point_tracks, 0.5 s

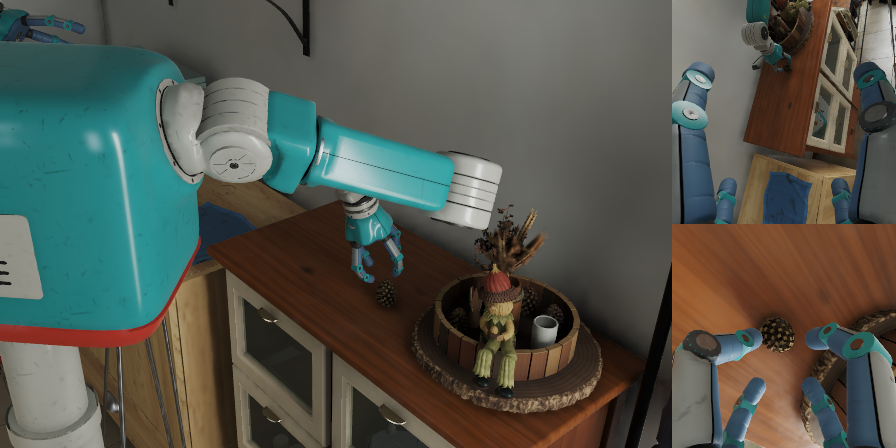R 82 75 1372, 29 79 54, 68 23 -70, 50, tips 0 -32 123, 31 0 123, 0 31 124, -32 0 123. L -439 -252 1216, 83 52 18, -12 49 -86, 126, tips 0 73 123, 73 0 123, 0 -73 123, -73 0 123. Camera 799, 1 -88 -47
0: (362.6, 211.1, 1.307)
1: (366.8, 259.5, 1.396)
2: (394.6, 269.9, 1.347)
3: (0.000, -0.032, 0.123)
4: (0.031, 0.000, 0.123)
5: (0.000, 0.031, 0.124)
6: (-0.032, 0.000, 0.123)
10: (-9.2, 21.7, 1.195)
11: (38.6, 79.6, 1.153)
12: (78.5, 51.2, 1.279)
13: (0.000, 0.073, 0.123)
14: (0.073, 0.000, 0.123)
15: (0.000, -0.073, 0.123)
16: (-0.073, 0.000, 0.123)

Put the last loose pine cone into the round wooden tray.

0: (365.2, 225.7, 1.323)
1: (369.3, 272.6, 1.412)
2: (396.7, 283.4, 1.363)
5: (0.000, 0.031, 0.123)
10: (-9.2, 21.7, 1.195)
11: (38.7, 79.6, 1.153)
12: (78.5, 51.2, 1.279)
